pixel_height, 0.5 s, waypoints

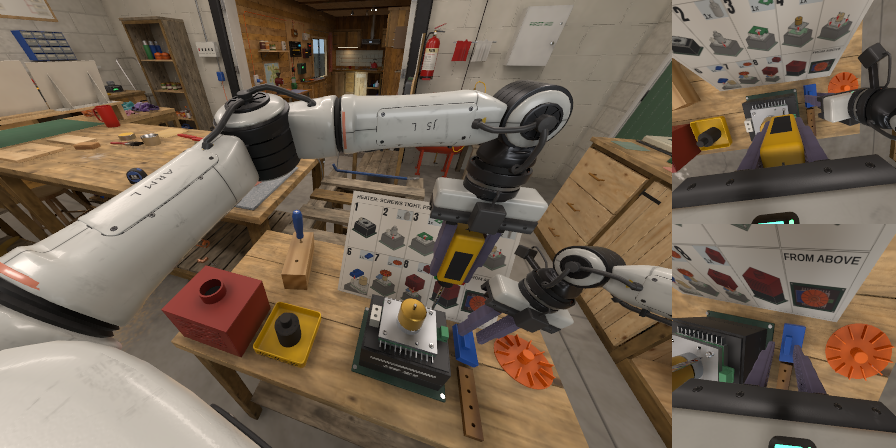R 310 506 251, -28 96 8, 92 29 -28, 34. L 207 314 270, 0 100 0, 96 0 -29, 42. Base. Camera 577, 0 61 79, 100 0 0

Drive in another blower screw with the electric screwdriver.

R471332070 L446277239500500500490 B500500500
